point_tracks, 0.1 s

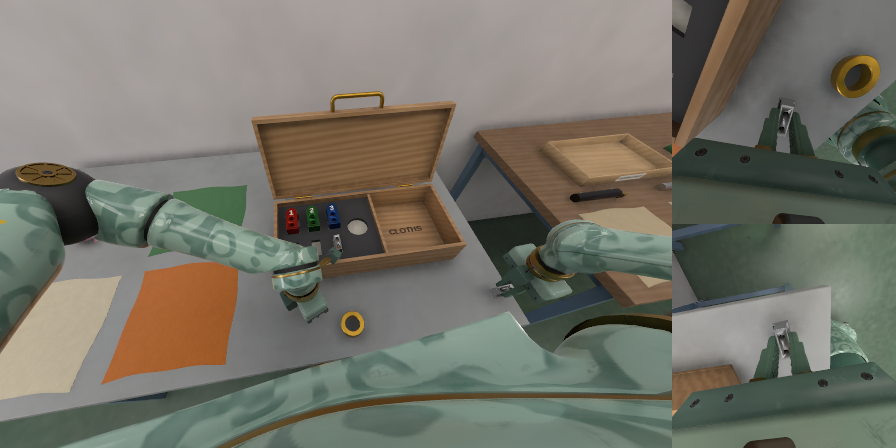R 417 158 550, -1 58 81, 21 79 -57, 16. L -63 189 528, 1 58 82, 53 69 -49, 16. Base. Head -14 54. Camera 594, 0 -58 -81
0: (541.9, 266.6, 0.453)
1: (500.5, 280.6, 0.560)
2: (509.7, 294.5, 0.540)
10: (301.8, 285.2, 0.430)
11: (311.9, 309.7, 0.520)
12: (304.8, 296.6, 0.537)
base: (0.000, 0.000, 0.000)
head: (-0.251, 0.950)

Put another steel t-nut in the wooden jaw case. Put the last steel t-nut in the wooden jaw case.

0: (546.0, 259.9, 0.438)
1: (504.4, 278.7, 0.541)
2: (510.3, 286.5, 0.529)
10: (299.8, 279.0, 0.411)
11: (309.2, 302.4, 0.504)
12: (304.6, 295.1, 0.514)
